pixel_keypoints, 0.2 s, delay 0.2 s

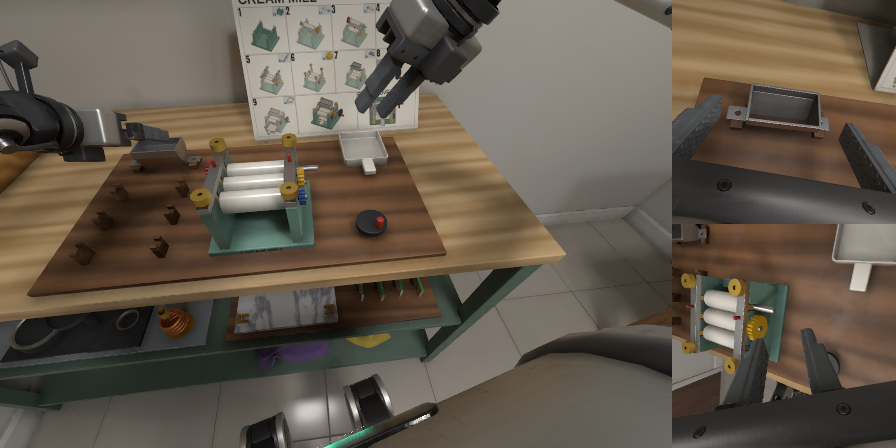R 54 -165 359, -52 41 74, 80 -7 60, 31. L -371 -157 465, -2 -23 97, 100 -2 1, 108. Base. Head -19 50. Camera 1167, 0 -64 -77

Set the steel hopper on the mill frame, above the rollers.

R680198462570318437580304456 L259351595344360578275366562 B500500500 E501500
